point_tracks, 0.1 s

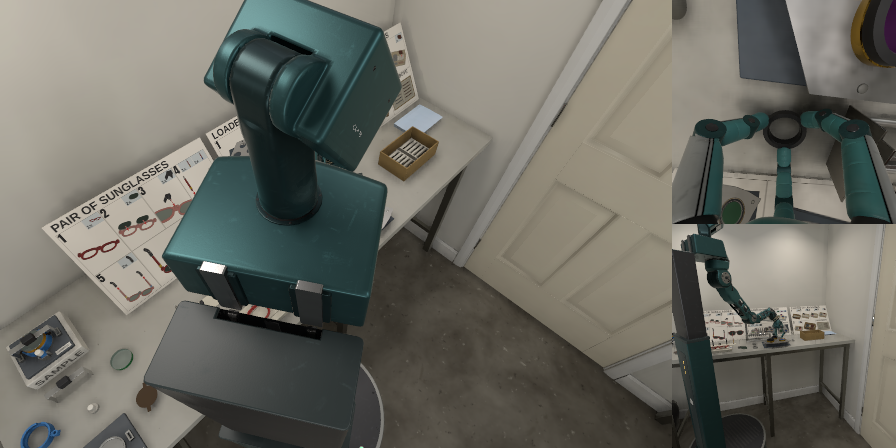R -7 -120 1242, -2 57 82, -92 31 -24, 44, tips 0 -29 151, 27 15 151, -27 16 151. Base. Camera 965, 2 -57 -82
0: (333.6, 162.2, 1.143)
1: (341.6, 184.6, 1.250)
2: (324.1, 190.1, 1.234)
3: (0.000, -0.029, 0.151)
4: (0.027, 0.015, 0.151)
5: (-0.027, 0.016, 0.151)
base: (0.000, 0.000, 0.000)

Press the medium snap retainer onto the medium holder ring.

0: (334.0, 160.2, 1.134)
1: (340.0, 183.6, 1.239)
2: (326.3, 187.8, 1.227)
3: (0.000, 0.001, 0.135)
4: (-0.012, -0.007, 0.125)
5: (0.011, -0.007, 0.124)
